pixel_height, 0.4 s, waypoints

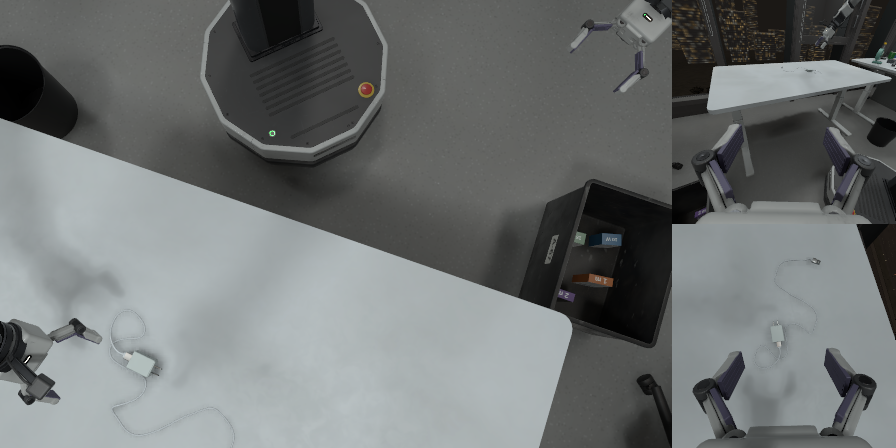R -398 914 -115, 39 87 -31, -54 -6 -84, 96. L 453 914 378, -68 19 -71, -72 -1 69, 96. Camera 1108, 1 99 12, 100 -1 0

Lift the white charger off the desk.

R105357095511486506500 L568091093500500500500
